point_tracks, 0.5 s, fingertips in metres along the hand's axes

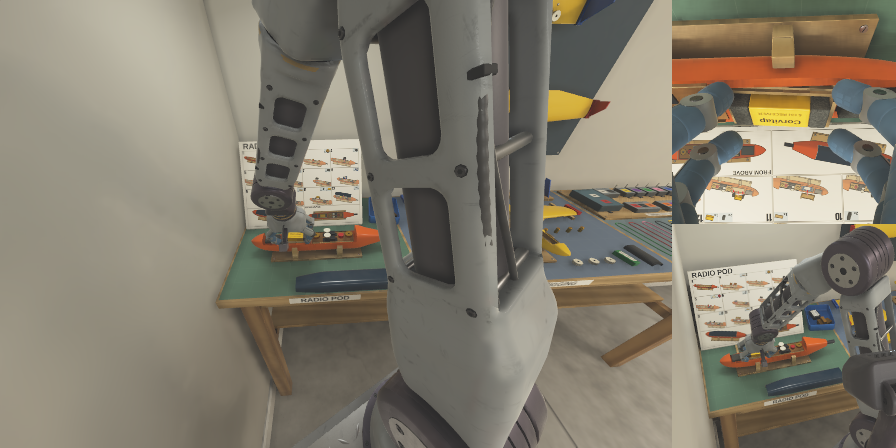R -124 32 650, -3 42 91, -100 4 -5, 62, tips 19 -39 147, 18 39 147, -18 39 146, -18 -38 147. Base. Head -30 38. Camera 1368, 0 -79 -61
0: (285.1, 215.2, 0.541)
1: (306.5, 233.3, 0.652)
2: (278.1, 234.5, 0.648)
3 thumb: (0.019, -0.039, 0.147)
4 index: (0.018, 0.039, 0.147)
5 middle: (-0.018, 0.039, 0.146)
6 ring: (-0.018, -0.038, 0.147)
base: (0.000, 0.000, 0.000)
head: (-0.532, 0.655)

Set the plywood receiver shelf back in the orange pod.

0: (285.9, 215.8, 0.550)
1: (307.1, 233.4, 0.661)
2: (278.9, 234.6, 0.657)
3 thumb: (0.018, -0.039, 0.147)
4 index: (0.018, 0.040, 0.147)
5 middle: (-0.018, 0.040, 0.146)
6 ring: (-0.018, -0.039, 0.147)
